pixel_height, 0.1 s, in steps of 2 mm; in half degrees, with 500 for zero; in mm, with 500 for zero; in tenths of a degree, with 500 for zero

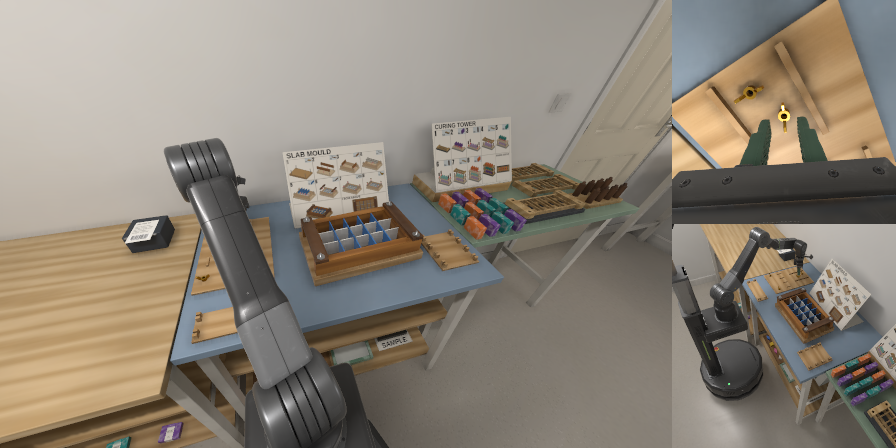R -373 586 729, 0 100 0, 98 0 -17, 30. Base. Camera 1491, 0 62 78, 100 0 0

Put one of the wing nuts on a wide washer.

R238228441 B500500500
